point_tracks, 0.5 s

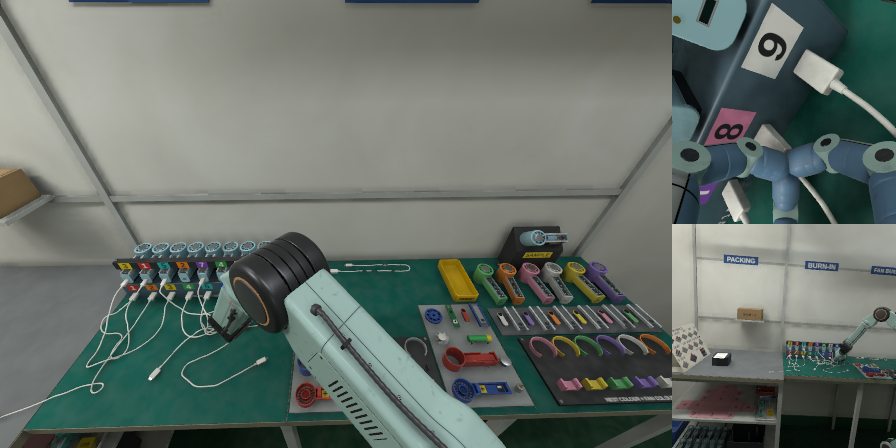R -244 243 857, 1 8 100, 1 100 -8, 0, tips 0 -5 129, 8 6 132, -8 6 132. Base. Camera 731, 0 -81 -59
0: (248.6, 305.6, 0.737)
1: (260.9, 293.8, 0.858)
2: (260.8, 300.1, 0.856)
3: (0.000, -0.005, 0.129)
4: (0.008, 0.006, 0.132)
5: (-0.008, 0.006, 0.132)
base: (0.000, 0.000, 0.000)

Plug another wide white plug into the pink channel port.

0: (248.7, 305.0, 0.739)
1: (261.0, 293.1, 0.860)
2: (261.0, 299.3, 0.858)
3: (0.000, 0.001, 0.125)
4: (-0.007, -0.004, 0.121)
5: (0.005, -0.003, 0.121)
base: (0.000, 0.000, -0.001)
